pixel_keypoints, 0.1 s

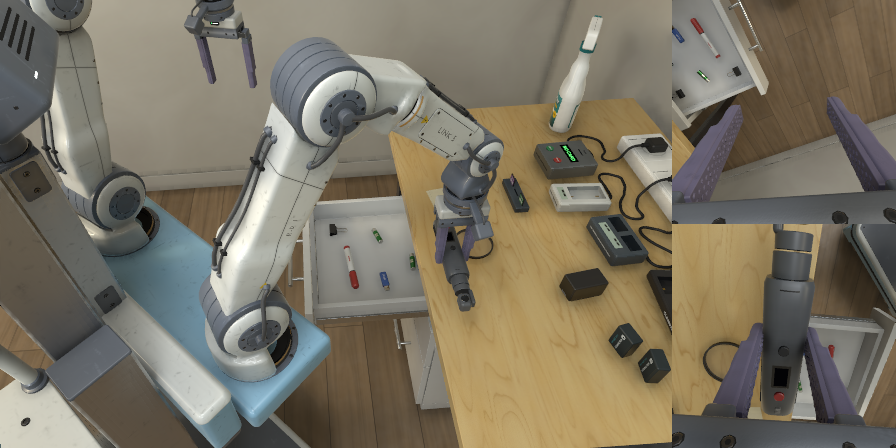R 211 57 898, 4 68 73, -100 8 -1, 35. L -216 -300 1024, 4 68 73, -97 -15 19, 80. Camera 1043, -3 -68 -73

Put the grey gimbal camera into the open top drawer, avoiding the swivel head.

R594441549592509544581511545 L366191518356273512401275522
